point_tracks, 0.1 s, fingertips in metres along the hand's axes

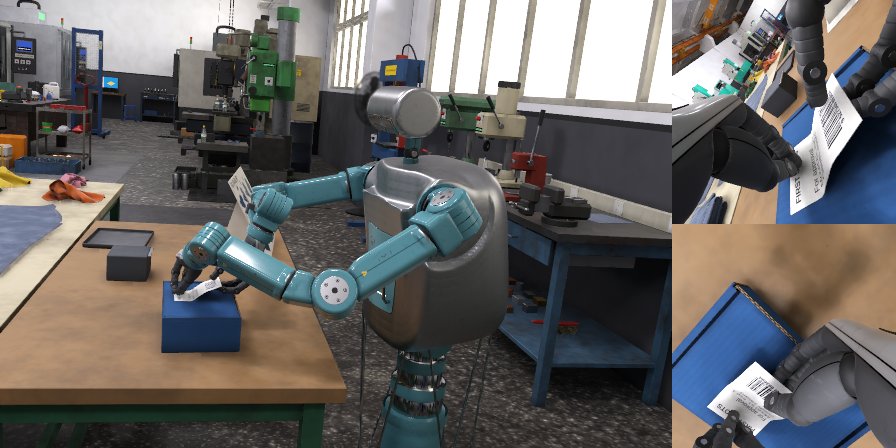R -279 133 1521, -89 44 -14, 39 87 31, 7, tips 15 36 124, 20 58 125, 4 58 125. L -362 154 1500, -38 85 37, 39 51 -77, 0, tips 13 -47 122, 21 -50 125, 4 -50 124. Base. Camera 577, 9 -98 -20
0: (262.6, 256.4, 1.537)
1: (214.2, 274.4, 1.516)
2: (219.3, 284.1, 1.525)
3 thumb: (0.015, 0.036, 0.124)
4 index: (0.020, 0.058, 0.125)
5 middle: (0.004, 0.058, 0.125)
10: (194.7, 246.0, 1.455)
11: (180.3, 291.6, 1.492)
12: (178.6, 286.5, 1.507)
13 thumb: (0.013, -0.047, 0.122)
14 index: (0.021, -0.050, 0.125)
15 middle: (0.004, -0.050, 0.124)
base: (0.000, 0.000, 0.000)

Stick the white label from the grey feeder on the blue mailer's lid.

0: (262.4, 256.4, 1.537)
1: (211.6, 269.9, 1.512)
2: (221.5, 288.7, 1.529)
3 thumb: (0.015, 0.025, 0.124)
4 index: (0.021, 0.076, 0.125)
5 middle: (0.004, 0.071, 0.125)
10: (194.6, 248.0, 1.456)
11: (180.6, 293.7, 1.493)
12: (178.8, 288.7, 1.508)
13 thumb: (0.018, -0.070, 0.111)
14 index: (0.019, -0.032, 0.116)
15 middle: (0.005, -0.042, 0.120)
